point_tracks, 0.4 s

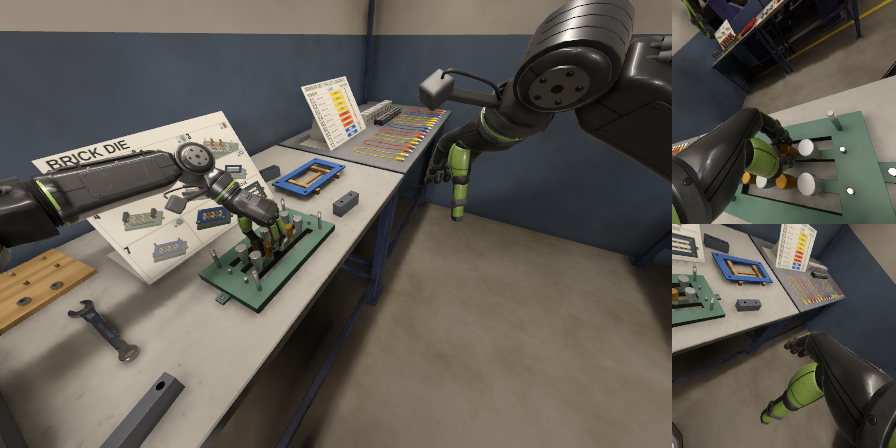R 183 -52 405, 0 79 62, 0 -62 79, 96, tips 15 -12 123, 21 106 124, 4 106 125, -13 107 122, -28 104 102. L -158 50 547, 6 79 61, -99 0 10, 11, tips 15 -33 124, 23 -59 125, 6 -59 124, -10 -43 56, -22 -41 51. Base. Camera 441, 0 -78 -62
0: (466.6, 118.1, 0.331)
1: (455.9, 212.5, 0.359)
2: (431.6, 176.8, 0.450)
3: (0.015, -0.012, 0.123)
4: (0.021, 0.106, 0.124)
5: (0.004, 0.106, 0.125)
6: (-0.013, 0.107, 0.122)
7: (-0.028, 0.104, 0.102)
10: (252.3, 200.5, 0.474)
11: (260.0, 244.6, 0.549)
12: (272.9, 244.8, 0.546)
13: (0.015, -0.033, 0.124)
14: (0.023, -0.059, 0.125)
15: (0.006, -0.059, 0.124)
16: (-0.010, -0.043, 0.056)
17: (-0.022, -0.041, 0.051)
base: (0.000, 0.000, 0.000)

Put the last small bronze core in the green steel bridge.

0: (465.7, 118.3, 0.333)
1: (455.2, 212.2, 0.361)
2: (431.1, 176.7, 0.452)
10: (252.4, 199.6, 0.474)
11: (262.0, 244.2, 0.547)
12: (270.4, 244.3, 0.545)
13: (0.017, -0.053, 0.117)
14: (0.022, -0.048, 0.122)
15: (0.005, -0.052, 0.121)
16: (-0.010, -0.044, 0.056)
17: (-0.021, -0.041, 0.052)
